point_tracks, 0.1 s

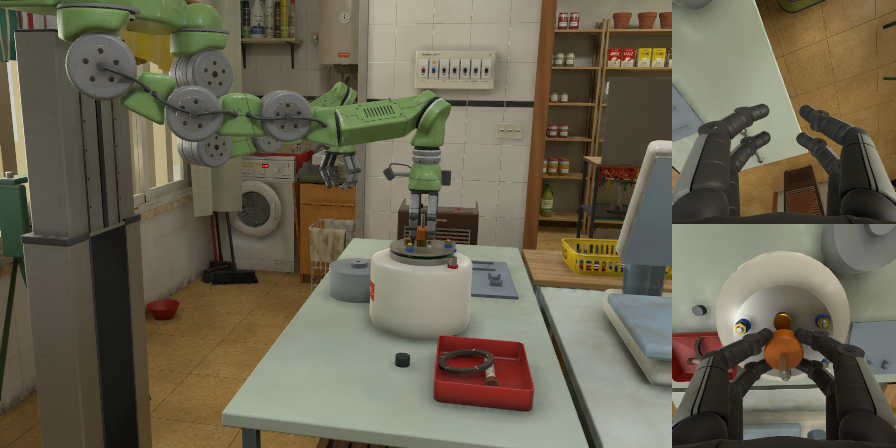R 188 16 1321, -1 97 22, 20 -22 96, 22, tips 19 -19 145, 18 19 146, -18 18 146, -18 -19 145. L 11 -120 1827, -1 98 21, -84 -13 53, 33, tips 18 24 147, 18 -25 147, -18 -24 147, -18 24 146. Base. Camera 503, 1 -98 -21
0: (424.6, 175.4, 1.294)
1: (421.4, 232.6, 1.301)
2: (422.6, 228.2, 1.341)
3: (0.019, -0.019, 0.145)
4: (0.018, 0.019, 0.146)
5: (-0.018, 0.018, 0.146)
6: (-0.018, -0.019, 0.145)
10: (339.4, 142.7, 1.801)
11: (331.4, 182.1, 1.841)
12: (346.3, 183.7, 1.813)
13: (0.018, 0.024, 0.147)
14: (0.018, -0.025, 0.147)
15: (-0.018, -0.024, 0.147)
16: (-0.018, 0.024, 0.146)
base: (0.000, 0.000, 0.000)

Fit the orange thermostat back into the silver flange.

0: (423.9, 182.0, 1.296)
1: (420.7, 238.2, 1.310)
2: (421.6, 235.2, 1.336)
3: (0.018, 0.009, 0.132)
4: (0.020, -0.021, 0.122)
5: (-0.016, -0.021, 0.123)
6: (-0.016, 0.019, 0.123)
10: (339.2, 142.6, 1.801)
11: (331.2, 182.1, 1.841)
12: (346.2, 183.7, 1.812)
13: (0.018, 0.025, 0.147)
14: (0.018, -0.024, 0.147)
15: (-0.018, -0.024, 0.146)
